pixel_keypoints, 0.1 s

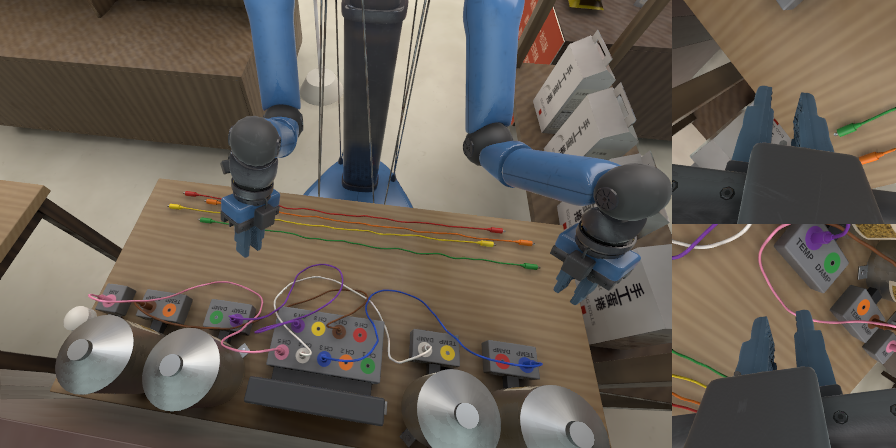R -172 43 625, -21 76 61, -61 39 -69, 20. L 422 119 569, 15 72 68, -49 -54 69, 20. Base. Camera 1541, -2 -48 -88

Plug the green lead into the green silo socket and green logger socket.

R413446530411510526396523523 L749518528720573523740595521 B500500500
